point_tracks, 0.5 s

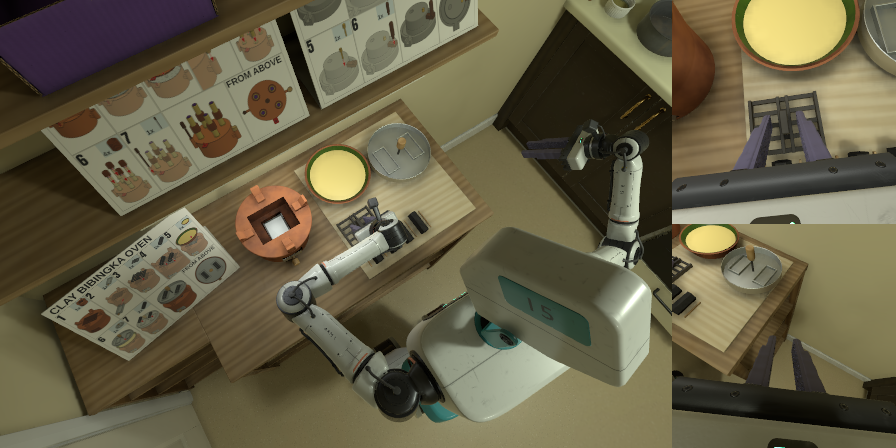R 585 -225 1170, -55 -12 83, 57 -78 27, 26. L 78 1 1254, -27 -9 96, 83 -53 18, 40. Base. Camera 1229, 0 -32 -95
0: (570.3, 146.7, 1.071)
1: (525.1, 154.1, 1.164)
2: (531.8, 143.1, 1.177)
10: (372.6, 227.2, 1.139)
11: (366.7, 218.5, 1.259)
12: (351.6, 228.3, 1.248)
base: (0.000, 0.000, 0.000)

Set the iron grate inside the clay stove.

0: (570.3, 146.8, 1.071)
1: (525.1, 154.2, 1.164)
2: (531.8, 143.1, 1.177)
10: (372.6, 227.0, 1.139)
11: (361.7, 221.5, 1.256)
12: (356.7, 224.8, 1.252)
